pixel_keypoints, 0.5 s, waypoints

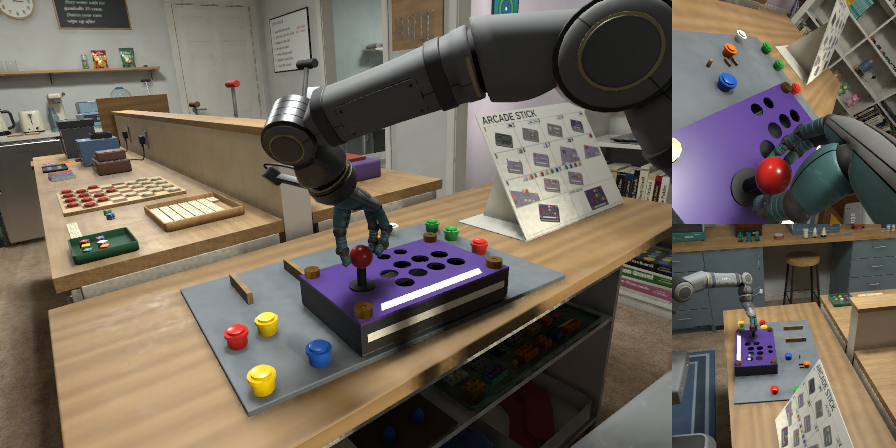R 37 42 625, 6 95 31, 78 -24 58, 43, tips 12 11 104, 20 67 105, 5 67 105. Base. Camera 358, -6 -95 -31

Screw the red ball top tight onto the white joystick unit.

R520412497509542499538525495t499499500i500501500m500500500 B500500500
